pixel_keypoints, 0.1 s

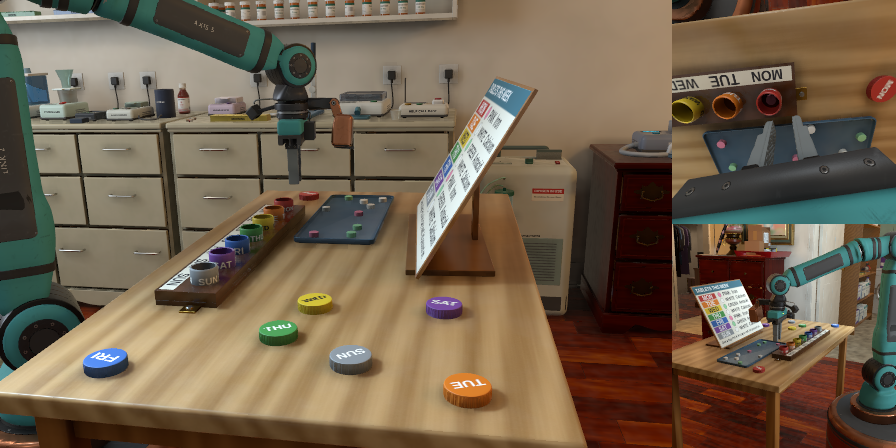R -85 -98 1293, 3 96 26, 7 -26 96, 25. Camera 1091, -3 -96 -26

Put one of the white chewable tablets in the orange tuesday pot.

R486330527486418525488412528
